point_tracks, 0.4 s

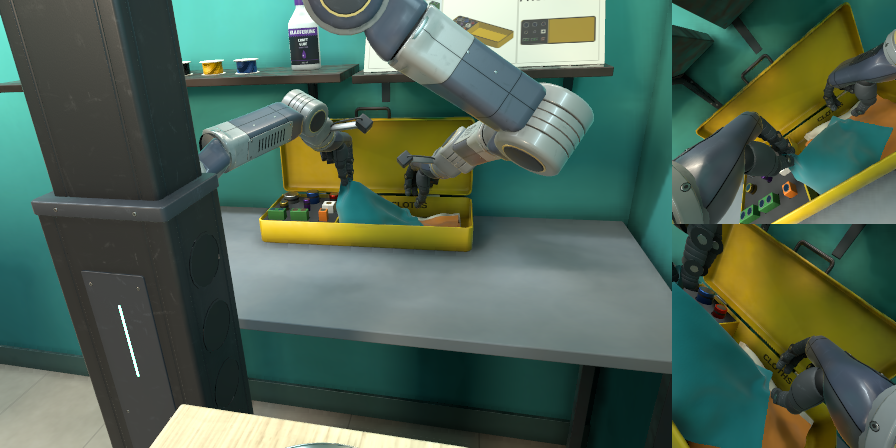R 184 -64 1137, -10 73 67, -18 -68 71, 29, tips 14 25 124, 24 69 125, 7 69 125, -10 41 66, -21 39 59. L 21 -103 1072, 17 79 59, -26 61 -75, 0, tips 14 -38 126, 23 -50 126, 8 -51 127, -10 -43 56, -22 -42 51. Base. Camera 480, -6 -92 -39
0: (425.8, 152.9, 1.056)
1: (417.2, 202.5, 1.119)
2: (411.0, 189.0, 1.154)
3: (0.014, 0.025, 0.124)
4: (0.024, 0.069, 0.125)
5: (0.007, 0.069, 0.125)
6: (-0.010, 0.041, 0.066)
7: (-0.021, 0.039, 0.059)
10: (335.5, 126.4, 1.002)
11: (343.5, 178.4, 1.065)
12: (345.8, 173.5, 1.080)
13: (0.014, -0.038, 0.126)
14: (0.023, -0.050, 0.126)
15: (0.008, -0.051, 0.127)
16: (-0.010, -0.043, 0.056)
17: (-0.022, -0.042, 0.051)
base: (0.000, 0.000, 0.000)

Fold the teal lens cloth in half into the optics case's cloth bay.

0: (420.6, 153.9, 1.064)
1: (413.8, 203.2, 1.127)
2: (407.8, 189.8, 1.162)
3: (0.015, 0.025, 0.124)
4: (0.024, 0.068, 0.125)
7: (-0.022, 0.039, 0.060)
10: (335.5, 126.4, 1.002)
11: (343.5, 178.4, 1.065)
12: (345.8, 173.4, 1.080)
13: (0.017, -0.060, 0.118)
14: (0.021, -0.040, 0.122)
15: (0.006, -0.041, 0.121)
